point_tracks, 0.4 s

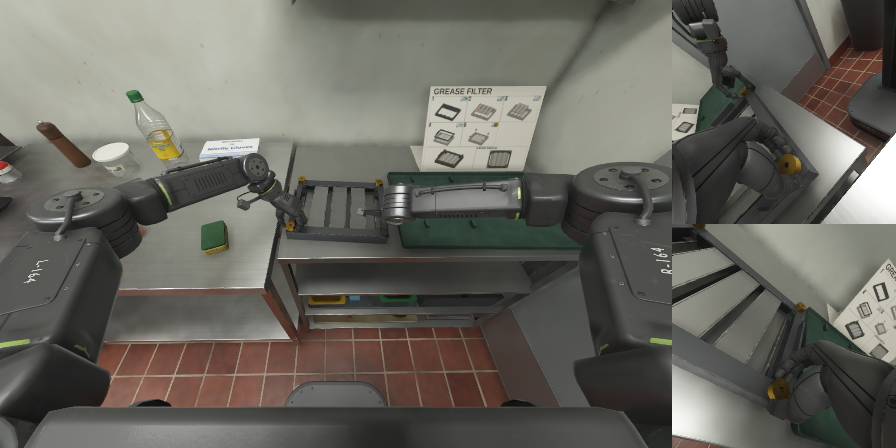R 140 16 659, -2 71 70, 25 -68 69, 26, tips 12 20 104, 20 58 105, 6 59 105, -8 34 48, -18 34 44. L -135 4 670, -11 62 78, -98 -20 2, 27, tips 14 -20 105, 20 -59 105, 5 -59 104, -8 -34 48, -18 -35 43. Base. Head 0 50. Camera 575, 0 -63 -77
0: (390.8, 196.1, 0.575)
1: (381.8, 234.1, 0.643)
2: (383.4, 223.2, 0.675)
3: (0.012, 0.020, 0.104)
4: (0.020, 0.058, 0.105)
5: (0.006, 0.059, 0.105)
6: (-0.008, 0.034, 0.048)
7: (-0.018, 0.034, 0.044)
10: (287.6, 195.9, 0.576)
11: (282.2, 222.9, 0.670)
12: (297.5, 226.0, 0.669)
13: (0.014, -0.020, 0.105)
14: (0.020, -0.059, 0.105)
15: (0.005, -0.059, 0.104)
16: (-0.008, -0.034, 0.048)
17: (-0.018, -0.035, 0.043)
base: (0.000, 0.000, 0.000)
head: (0.000, 0.880)

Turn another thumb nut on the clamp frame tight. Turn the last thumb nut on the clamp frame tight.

0: (386.3, 196.2, 0.570)
1: (389.9, 233.4, 0.640)
2: (375.5, 223.2, 0.671)
3: (0.013, 0.014, 0.104)
4: (0.020, 0.063, 0.105)
5: (0.006, 0.063, 0.105)
6: (-0.008, 0.035, 0.052)
7: (-0.018, 0.033, 0.048)
10: (286.4, 191.8, 0.580)
11: (281.7, 228.0, 0.652)
12: (297.1, 219.3, 0.681)
13: (0.013, -0.015, 0.105)
14: (0.020, -0.063, 0.105)
15: (0.005, -0.063, 0.105)
16: (-0.008, -0.034, 0.053)
17: (-0.018, -0.033, 0.049)
